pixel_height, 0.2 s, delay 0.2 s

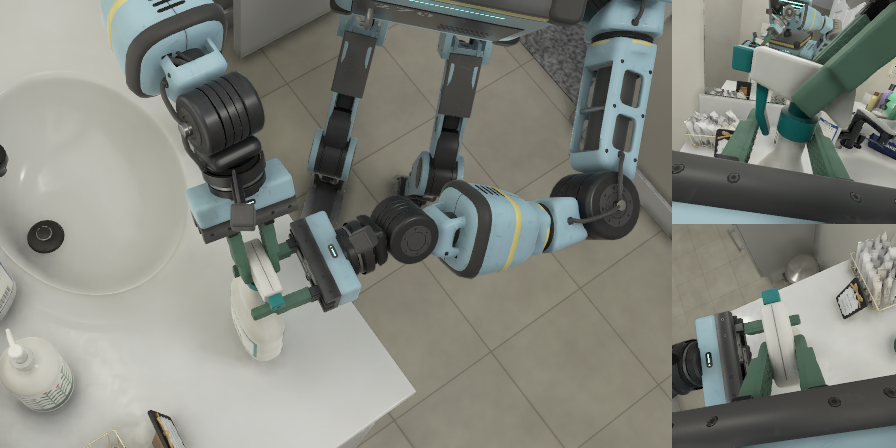R 6 975 357, 22 84 -49, -91 0 -41, 24. L -1 1022 343, -91 1 -42, -42 1 91, 49. Camera 1262, 9 92 39, 100 -10 0

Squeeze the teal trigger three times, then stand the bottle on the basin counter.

R258263290501500501477 L252288242500500500526
